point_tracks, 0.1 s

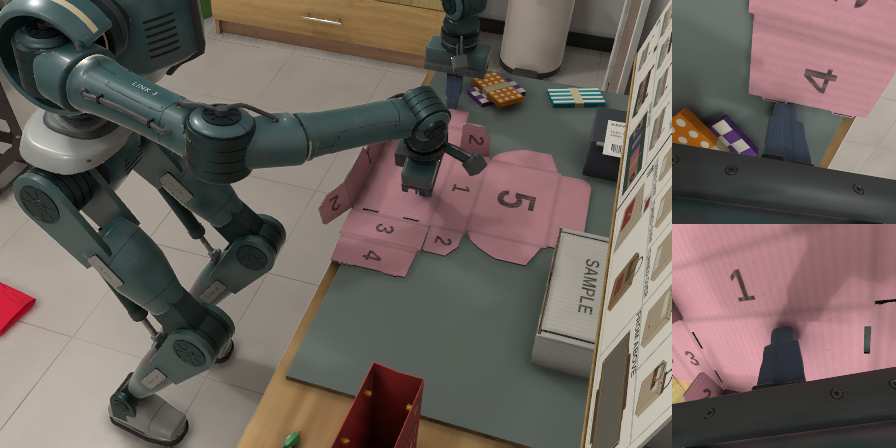R 149 -58 1305, 12 48 87, -30 85 -43, 0. L 221 -233 1505, 0 74 68, -94 -22 24, 0. Base. Camera 851, 0 -75 -67
0: (423.9, 147.2, 1.200)
1: (426.7, 182.9, 1.309)
2: (423.6, 193.0, 1.300)
10: (458.0, 44.5, 1.423)
11: (446.3, 99.6, 1.507)
12: (456.6, 101.6, 1.502)
base: (0.000, 0.000, 0.000)

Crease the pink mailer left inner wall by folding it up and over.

0: (423.8, 155.4, 1.211)
1: (426.0, 190.4, 1.320)
2: (422.9, 200.5, 1.311)
10: (458.4, 46.5, 1.418)
11: (446.3, 102.2, 1.500)
12: (456.7, 104.2, 1.496)
